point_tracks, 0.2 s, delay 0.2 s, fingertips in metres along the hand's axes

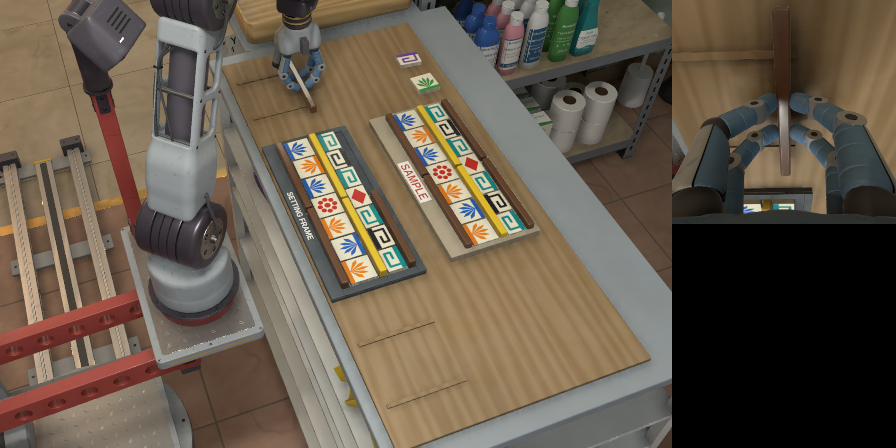R -79 -314 1733, 0 64 77, 93 -27 23, 9, tips 18 -13 146, 18 13 146, -18 13 146, -18 -13 146. Base. Camera 1165, 0 -64 -77
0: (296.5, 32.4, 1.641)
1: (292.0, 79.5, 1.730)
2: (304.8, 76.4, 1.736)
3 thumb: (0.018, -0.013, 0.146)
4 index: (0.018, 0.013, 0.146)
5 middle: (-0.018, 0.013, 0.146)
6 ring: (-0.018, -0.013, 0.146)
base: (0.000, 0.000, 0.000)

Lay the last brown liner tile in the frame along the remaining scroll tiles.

0: (297.3, 24.5, 1.619)
1: (294.7, 72.1, 1.709)
2: (303.5, 70.0, 1.714)
3 thumb: (0.018, -0.004, 0.143)
4 index: (0.018, 0.000, 0.141)
5 middle: (-0.018, 0.000, 0.141)
6 ring: (-0.018, 0.001, 0.141)
